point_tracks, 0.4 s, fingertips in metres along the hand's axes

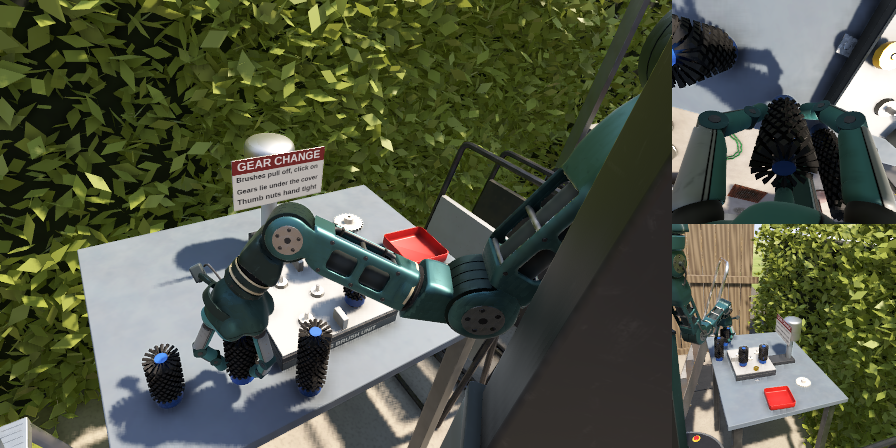R -146 207 629, -9 81 57, 93 -14 35, 42, tips 0 -29 152, 26 15 152, -25 15 152. Base. Camera 624, 10 -82 -57
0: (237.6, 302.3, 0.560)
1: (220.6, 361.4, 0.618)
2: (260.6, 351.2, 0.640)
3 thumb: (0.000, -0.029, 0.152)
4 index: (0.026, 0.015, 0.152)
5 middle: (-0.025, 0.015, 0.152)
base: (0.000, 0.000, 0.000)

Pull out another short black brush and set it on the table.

0: (238.1, 324.5, 0.580)
1: (226.1, 378.7, 0.640)
2: (255.4, 370.8, 0.657)
3 thumb: (0.000, 0.005, 0.134)
4 index: (-0.013, -0.008, 0.125)
5 middle: (0.014, -0.008, 0.124)
